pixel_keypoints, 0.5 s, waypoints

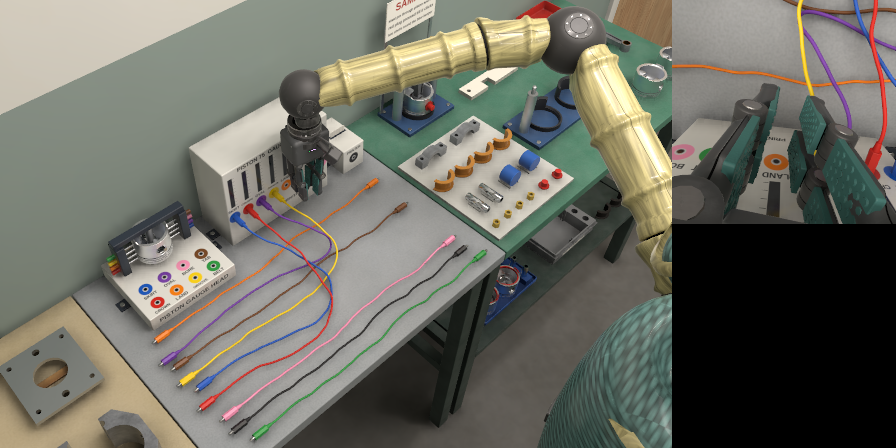R -60 -80 1457, -1 66 75, -84 41 -36, 20. Camera 1174, 0 -66 -75

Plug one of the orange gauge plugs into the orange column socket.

R510344537519413527501405543
